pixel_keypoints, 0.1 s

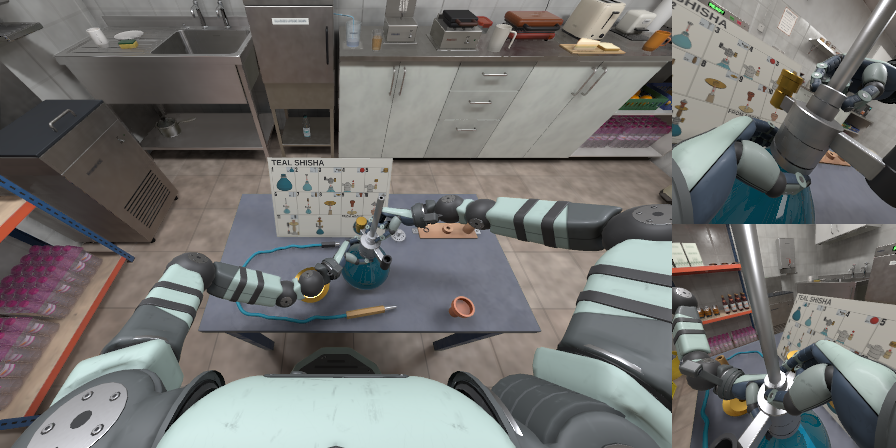R 102 30 614, -64 75 19, -62 -64 45, 13, tips 12 22 104, 14 57 105, 5 38 52, -8 36 47. L 99 84 688, 97 6 23, 8 82 -57, 50, tips 14 -10 104, 18 -70 105, 4 -75 105, -10 -84 102. Base. Head 0 55. Camera 1459, 0 -57 -82

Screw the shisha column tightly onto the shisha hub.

R570471489538519504534511496t505528490i504472487m500499501r500500500 L493537501532551508529528496t498472494i501515498m500508499r499506501 B500500500
